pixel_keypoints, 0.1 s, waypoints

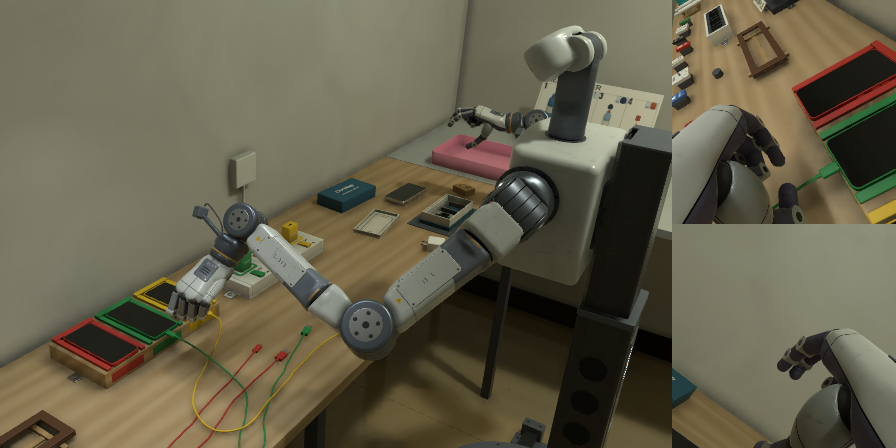R 371 -267 2124, -69 48 54, -61 -79 -8, 69, tips 15 5 124, 23 88 126, 6 89 125, -10 40 66, -22 40 59. L -294 182 1418, -25 81 54, 57 -33 75, 8, tips 17 -30 107, 18 -63 108, 7 -43 74, -10 -40 66, -21 -39 60. Base. Camera 894, 5 -90 -44

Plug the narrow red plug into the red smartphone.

R655330500631381500615349500t499501500m500501500r500500500l500500500 L371573496374634501359642503t500501500i500499500m500500500r500500500l500500500 B500500500
